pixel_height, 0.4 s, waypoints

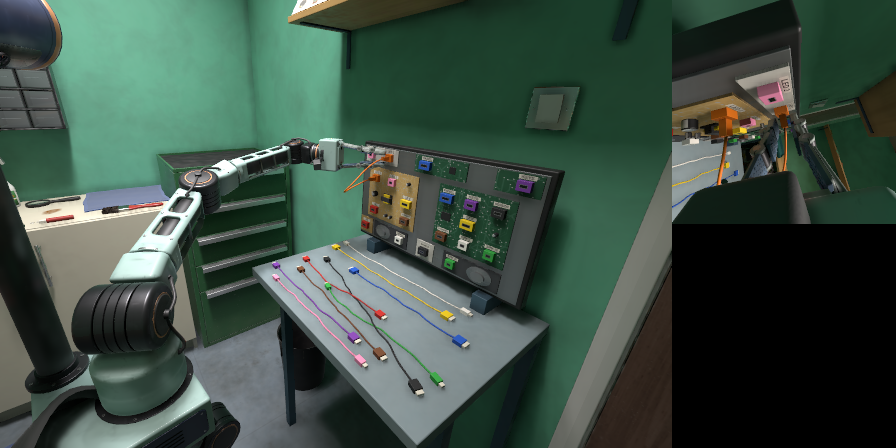R 130 155 930, 94 0 -35, 0 -100 1, 22. Base. Camera 488, 1 37 93, 100 -2 0

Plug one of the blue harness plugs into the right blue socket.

R353156335501501500513 B500500500
